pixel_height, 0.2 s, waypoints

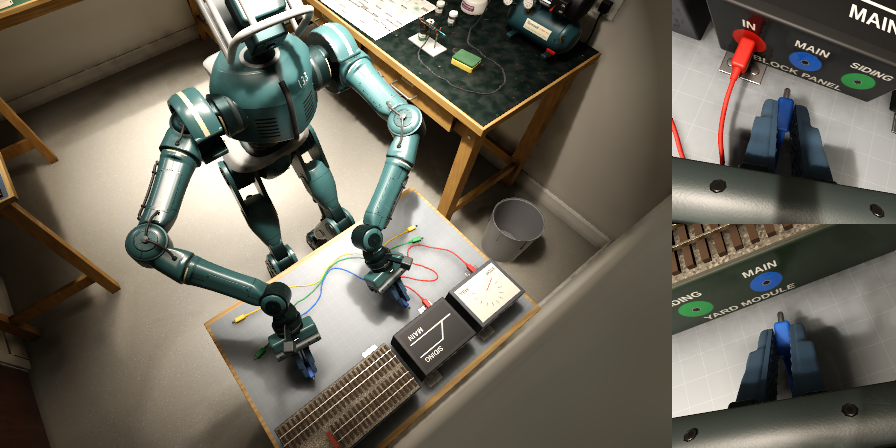R -92 1004 195, 31 76 -58, -88 0 -47, 12. L 149 1005 370, 46 75 -48, -72 -1 -70, 12. Base. Camera 1057, -2 86 52, 100 3 0

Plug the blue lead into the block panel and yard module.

R312372049500489500488 L403303048500511500488 B500500500
